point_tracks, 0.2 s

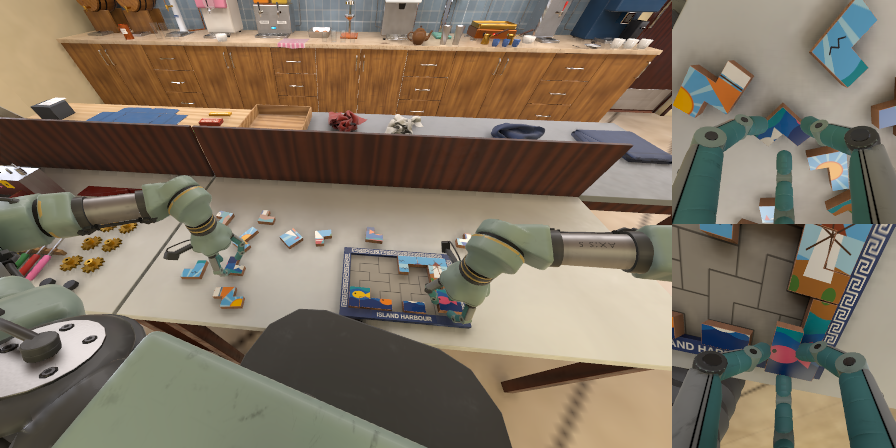R 271 194 549, 0 67 74, 94 26 -23, 30, tips 0 -24 146, 19 11 146, -21 12 146. L -307 106 635, 1 67 75, -94 -26 24, 40, tips 0 28 147, 24 -14 146, -24 -14 147. Base. Head 19 48. Camera 589, 0 -67 -75
0: (466.8, 278.7, 0.460)
1: (434.8, 298.8, 0.555)
2: (456.4, 305.8, 0.544)
3: (0.000, -0.024, 0.146)
4: (0.019, 0.011, 0.146)
5: (-0.021, 0.012, 0.146)
10: (208.5, 233.9, 0.545)
11: (218.0, 257.4, 0.642)
12: (235.5, 263.7, 0.628)
13: (0.000, 0.028, 0.147)
14: (0.024, -0.014, 0.146)
15: (-0.024, -0.014, 0.147)
base: (0.000, 0.000, 0.000)
head: (0.328, 0.839)

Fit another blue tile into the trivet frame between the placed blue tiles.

0: (466.7, 278.7, 0.460)
1: (437.9, 299.8, 0.553)
2: (453.0, 304.7, 0.545)
3: (0.000, -0.013, 0.142)
4: (0.005, 0.003, 0.139)
5: (-0.007, 0.004, 0.139)
10: (208.7, 234.2, 0.545)
11: (218.1, 257.6, 0.642)
12: (235.6, 263.9, 0.627)
14: (0.024, -0.014, 0.147)
15: (-0.025, -0.014, 0.147)
head: (0.327, 0.839)
